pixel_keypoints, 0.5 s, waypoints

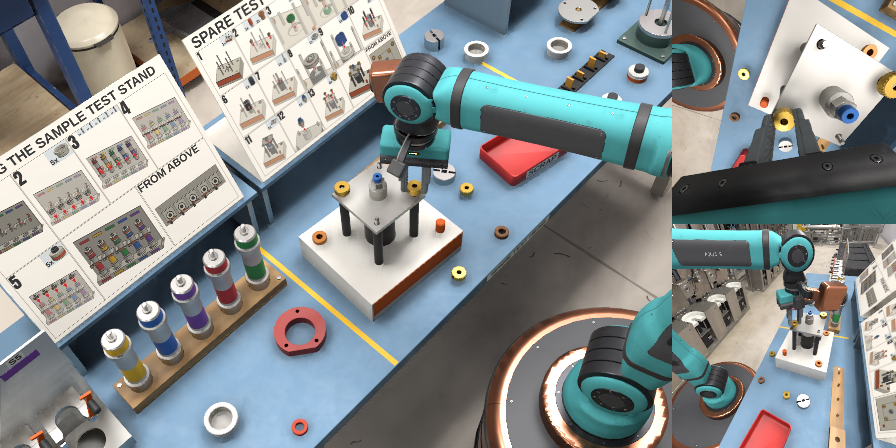R 136 -69 1291, 7 60 80, -98 -10 16, 24. Camera 1216, -7 -59 -80

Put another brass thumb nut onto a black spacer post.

R577368501579446499575433503
